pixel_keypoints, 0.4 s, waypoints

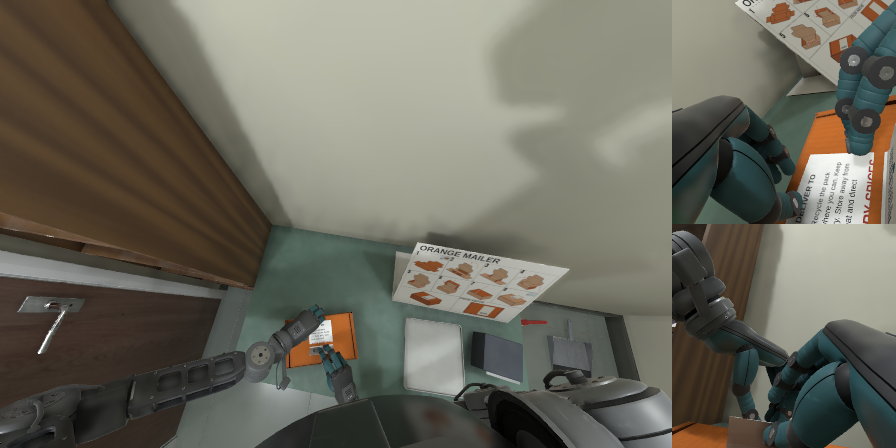R -40 392 681, -53 -50 69, 10 -84 -53, 20, tips 13 25 125, 24 59 126, 6 61 125, -10 42 57. L -65 322 738, 23 21 95, -71 70 2, 17, tips 16 -33 124, 21 -64 125, 4 -65 125, -12 -65 122. Base. Head -12 69. Camera 1712, 0 -36 -93

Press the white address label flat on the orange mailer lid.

R509744483486697500488674477t503480497i500523500m501522500r500498508 L467657510475651509485636508t498510502i500500500m500499500 B500500500
